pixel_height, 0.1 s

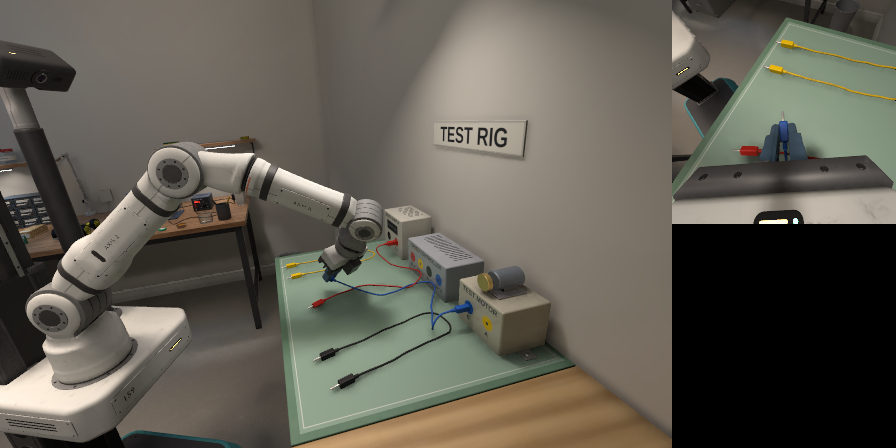R -51 387 713, -42 79 45, 73 0 68, 11. Camera 442, -3 33 94, 100 9 0

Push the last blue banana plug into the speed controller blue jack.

R335266080500536500489
